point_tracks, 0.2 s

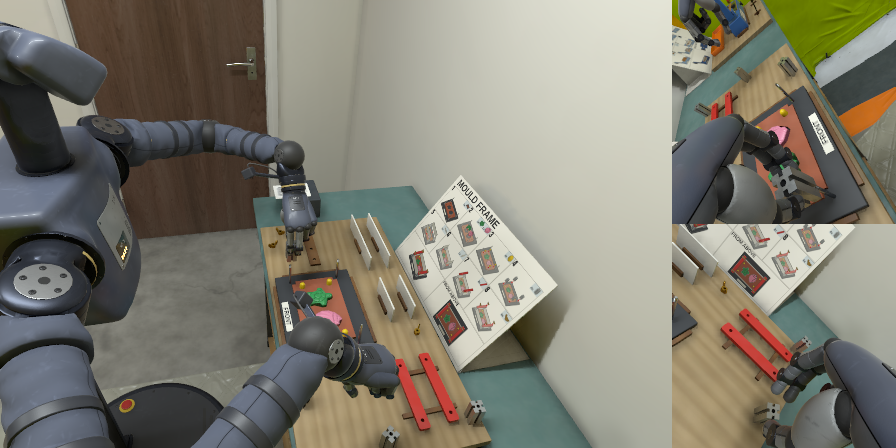R 49 281 725, -7 78 62, 90 -22 37, 24, tips 15 27 124, 24 66 125, 6 67 125, -10 40 66, -21 40 59. L -109 56 1043, -7 80 60, -30 -59 75, 18, tips 15 -29 125, 24 -62 125, 7 -62 126, -10 -42 56, -22 -41 51. Base. Camera 847, 7 -78 -62
0: (371.7, 343.6, 0.651)
1: (352.0, 390.6, 0.717)
2: (374.5, 381.4, 0.733)
3: (0.015, 0.027, 0.124)
4: (0.024, 0.066, 0.125)
5: (0.006, 0.067, 0.125)
6: (-0.010, 0.040, 0.066)
7: (-0.021, 0.040, 0.059)
10: (291.5, 205.7, 0.970)
11: (289.4, 240.6, 1.057)
12: (292.7, 250.4, 1.028)
13: (0.015, -0.029, 0.125)
14: (0.024, -0.062, 0.125)
15: (0.007, -0.062, 0.126)
16: (-0.010, -0.042, 0.056)
17: (-0.022, -0.041, 0.051)
base: (0.000, 0.000, 0.000)

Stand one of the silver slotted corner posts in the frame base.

0: (371.5, 343.4, 0.651)
1: (351.8, 390.4, 0.717)
2: (374.4, 381.2, 0.733)
3: (0.015, 0.028, 0.124)
5: (0.006, 0.066, 0.125)
6: (-0.010, 0.040, 0.065)
7: (-0.022, 0.040, 0.059)
10: (290.2, 209.6, 0.969)
11: (289.0, 246.2, 1.050)
12: (290.5, 252.3, 1.032)
13: (0.017, -0.051, 0.117)
14: (0.022, -0.053, 0.122)
15: (0.006, -0.050, 0.121)
16: (-0.010, -0.043, 0.055)
17: (-0.022, -0.042, 0.051)
